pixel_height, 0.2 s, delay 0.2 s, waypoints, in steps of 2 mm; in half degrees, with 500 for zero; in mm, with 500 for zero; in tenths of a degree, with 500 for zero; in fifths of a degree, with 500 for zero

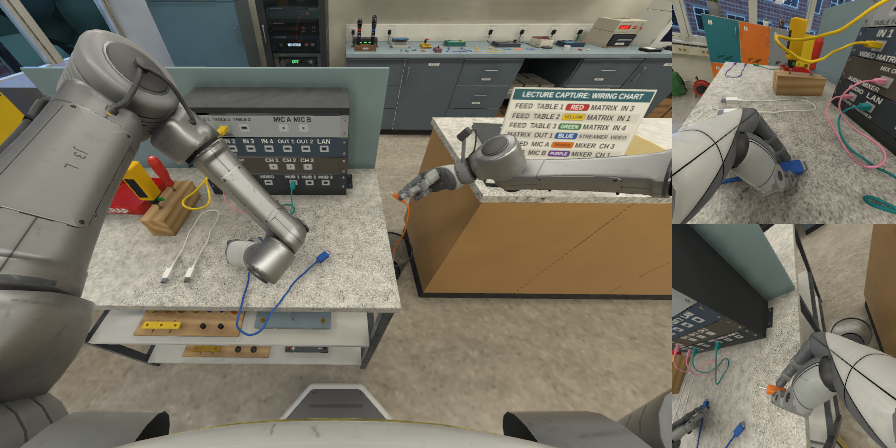R 183 412 477, -85 43 -30, 1 59 81, 2, tips 16 35 135, 18 58 136, 7 48 67, -11 47 60. L -242 533 397, 1 74 67, 100 -2 0, 9, tips 15 -29 135, 17 -61 136, 7 -47 80, -11 -43 71. Base. Head 0 48. Camera 1409, 0 74 67, 100 0 0

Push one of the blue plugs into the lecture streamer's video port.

R401194499500500500498t508516495i502485494m500500500r500501500 L253244436500501503491t502478494i503516494m500500497r500500497 B500500500 E500499
